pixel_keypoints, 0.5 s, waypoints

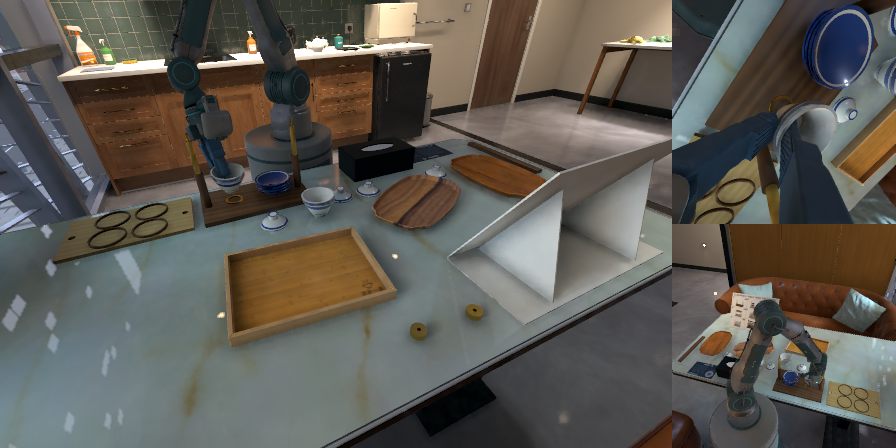R -312 -144 852, 27 90 33, 66 7 -75, 10. Base. Camera 1187, -3 -83 -56

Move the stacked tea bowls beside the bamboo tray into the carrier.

R372369518388433512390432521 B500500500
